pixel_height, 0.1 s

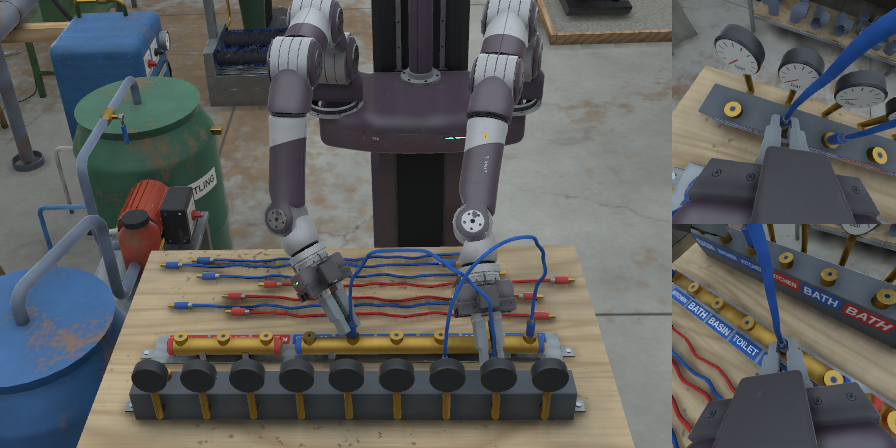R -35 1020 1160, 46 69 -55, -77 0 -64, 13. L 200 990 1028, 7 68 -73, -100 0 -10, 13. Base. Camera 1084, -3 57 82, 100 5 0

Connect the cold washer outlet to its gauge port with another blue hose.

R347324063499500500518 L491356096499499500518 B500500500
